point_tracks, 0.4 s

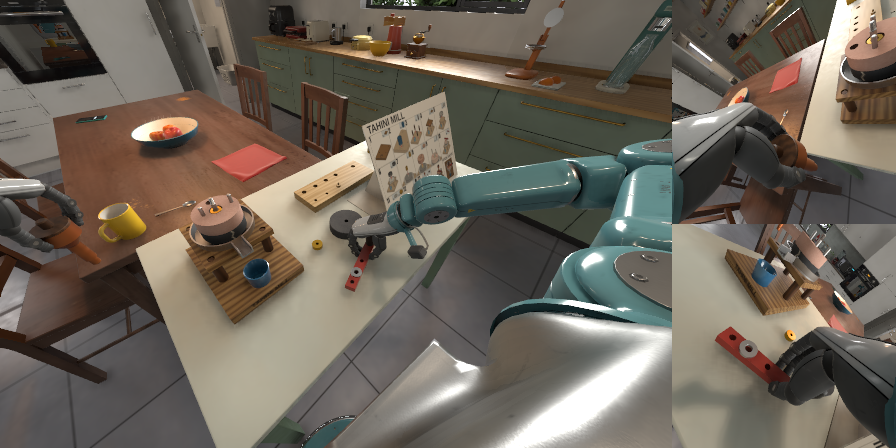R 72 73 559, 0 70 71, -91 -30 29, 18, tips 15 30 124, 22 63 125, 4 63 125. L -502 13 407, 0 70 71, 2 71 -70, 46, tips 15 -14 124, 21 -74 125, 3 -75 124. Base. Camera 493, 0 -70 -71
0: (369.0, 217.7, 0.473)
1: (371.2, 254.8, 0.553)
2: (356.6, 249.6, 0.564)
3: (0.015, 0.030, 0.124)
4: (0.022, 0.063, 0.125)
5: (0.004, 0.063, 0.125)
10: (-14.2, 173.4, 0.322)
11: (42.9, 244.2, 0.384)
12: (73.6, 217.6, 0.430)
13: (0.015, -0.014, 0.124)
14: (0.021, -0.074, 0.125)
15: (0.003, -0.075, 0.124)
base: (0.000, 0.000, 0.000)

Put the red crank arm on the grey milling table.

0: (369.8, 217.7, 0.474)
1: (369.0, 253.8, 0.556)
2: (360.0, 250.6, 0.563)
3: (0.017, 0.052, 0.116)
4: (0.020, 0.046, 0.120)
5: (0.004, 0.056, 0.122)
10: (-14.5, 173.0, 0.322)
11: (46.5, 240.7, 0.389)
12: (70.3, 220.1, 0.425)
13: (0.016, -0.041, 0.118)
14: (0.020, -0.057, 0.121)
15: (0.004, -0.064, 0.121)
